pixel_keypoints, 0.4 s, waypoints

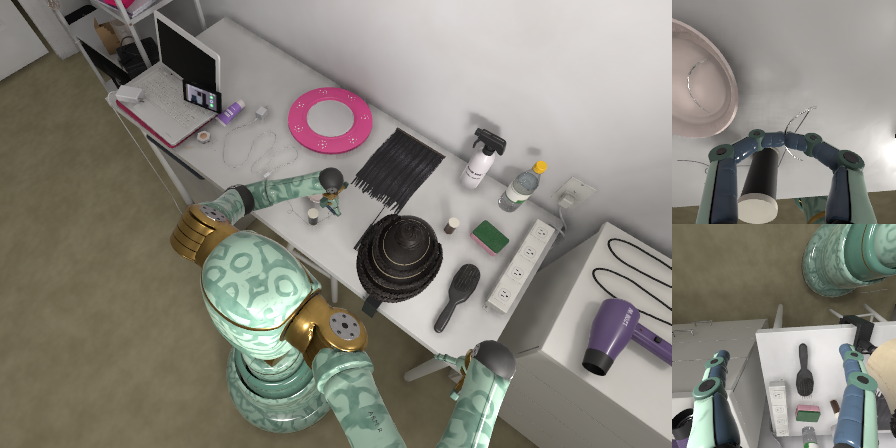R 245 298 776, -4 45 89, -78 -57 25, 83, tips 0 -50 96, 0 49 97. L -16 -40 1168, -2 43 90, 66 68 -31, 0, tips 0 5 84, 0 -4 84. Camera 1058, 4 -45 -89

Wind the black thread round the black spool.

R643709500643746500599695500 L470429516474463514470457514t500497498i500504497
